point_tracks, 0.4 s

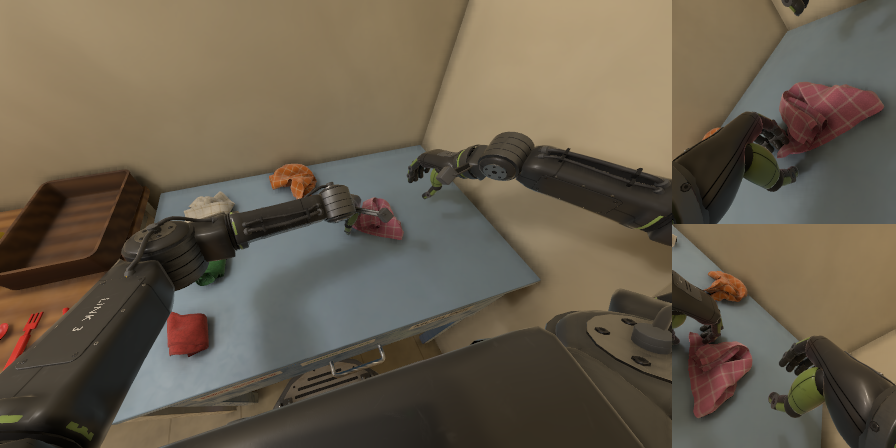R 220 -100 613, -8 49 87, -43 -80 41, 42, tips 15 18 124, 21 75 125, 4 75 125, -13 76 121, -27 78 109. L 42 0 680, 0 60 80, -26 77 -58, 36, tips 15 -21 124, 21 -72 125, 4 -72 125, -13 -73 122, -28 -75 109. Base. Head -15 52. Camera 1374, 0 -61 -79
0: (439.8, 150.6, 0.508)
1: (425.4, 194.0, 0.600)
2: (411.7, 176.7, 0.625)
3: (0.015, 0.018, 0.124)
4: (0.021, 0.075, 0.125)
5: (0.004, 0.075, 0.125)
6: (-0.013, 0.076, 0.121)
7: (-0.027, 0.078, 0.109)
10: (351.7, 194.2, 0.584)
11: (347.3, 230.4, 0.664)
12: (351.5, 215.7, 0.696)
13: (0.015, -0.021, 0.124)
14: (0.021, -0.072, 0.125)
15: (0.004, -0.072, 0.125)
16: (-0.013, -0.073, 0.122)
17: (-0.028, -0.075, 0.109)
base: (0.000, 0.000, 0.000)
head: (-0.263, 0.909)

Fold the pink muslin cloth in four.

0: (439.7, 150.6, 0.508)
1: (425.3, 194.0, 0.600)
2: (411.6, 176.8, 0.625)
4: (0.021, 0.076, 0.125)
5: (0.004, 0.076, 0.125)
6: (-0.012, 0.076, 0.121)
10: (351.5, 195.1, 0.588)
11: (347.3, 230.9, 0.668)
12: (351.3, 216.5, 0.699)
16: (-0.013, -0.074, 0.122)
head: (-0.265, 0.909)
